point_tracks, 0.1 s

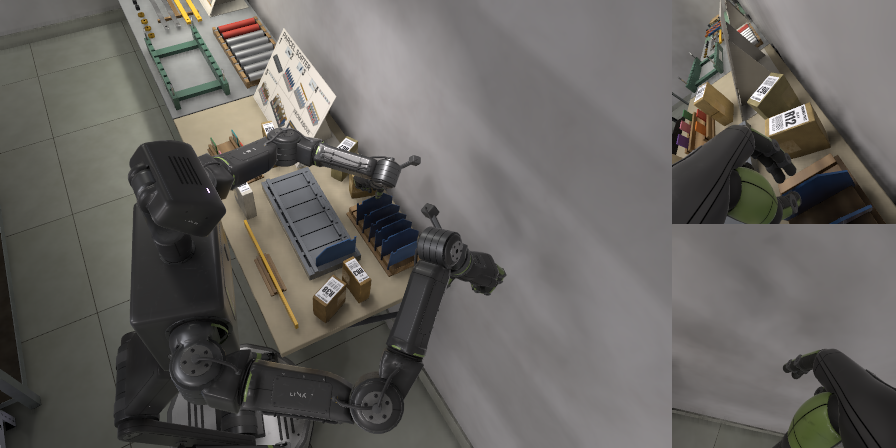R 282 129 1089, -2 59 81, 98 -16 14, 96, tips 15 -12 123, 23 106 124, 6 106 125, -10 40 66, -21 39 60. L 118 -99 1549, 11 57 81, 46 69 -55, 16, tips 15 -31 124, 24 -63 126, 6 -62 125, -10 -41 66, -21 -39 59. Base. Camera 1326, 1 -59 -81
0: (480.0, 252.3, 0.993)
1: (440.6, 287.4, 1.082)
2: (491.5, 278.1, 1.097)
3: (0.015, -0.012, 0.123)
4: (0.023, 0.106, 0.124)
5: (0.006, 0.106, 0.125)
6: (-0.010, 0.040, 0.066)
7: (-0.021, 0.039, 0.060)
10: (371.9, 164.5, 1.452)
11: (376.8, 194.6, 1.539)
12: (370.7, 186.8, 1.559)
13: (0.015, -0.031, 0.124)
14: (0.024, -0.063, 0.126)
15: (0.006, -0.062, 0.125)
16: (-0.010, -0.041, 0.066)
17: (-0.021, -0.039, 0.059)
base: (0.000, 0.000, 0.000)

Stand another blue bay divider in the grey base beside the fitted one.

0: (480.2, 252.4, 0.993)
1: (440.8, 287.5, 1.082)
2: (491.6, 278.2, 1.097)
6: (-0.010, 0.041, 0.066)
7: (-0.021, 0.039, 0.059)
10: (371.6, 165.7, 1.456)
11: (376.7, 195.8, 1.543)
12: (370.6, 187.8, 1.564)
